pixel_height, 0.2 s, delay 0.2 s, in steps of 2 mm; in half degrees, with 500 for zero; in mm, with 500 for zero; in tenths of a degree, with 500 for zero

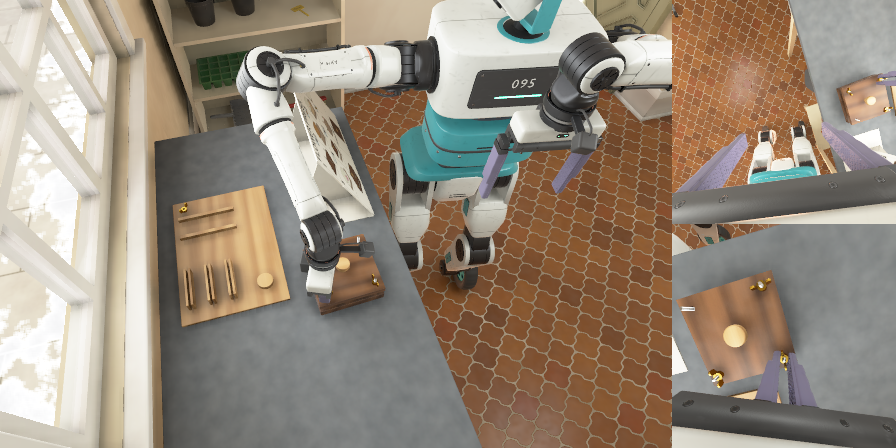R -33 879 408, -1 100 0, -13 0 -99, 13. L 337 604 492, 0 100 0, -100 0 -8, 128. Base. Camera 1769, -1 83 56, 100 1 0

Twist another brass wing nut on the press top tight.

R325293445499609500487 L521186583 B500500500
